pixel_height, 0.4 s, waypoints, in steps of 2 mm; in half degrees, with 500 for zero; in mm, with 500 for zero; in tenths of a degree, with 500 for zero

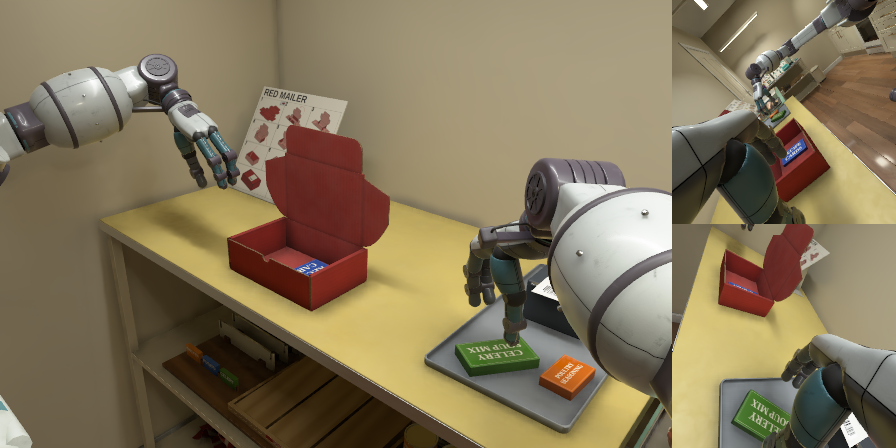R 232 435 689, 6 100 1, -20 0 98, 80, tips 22 8 153, 30 108 155, 6 108 154. L -256 370 1096, 28 95 -9, -65 27 71, 77, tips 22 -9 153, 30 -106 155, 6 -107 154. Base. Camera 1377, 0 40 92, 100 0 0

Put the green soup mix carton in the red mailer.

R498320463500501499499t500500500i500500500m500500500 L211178504t500500500i500500500 B500500500
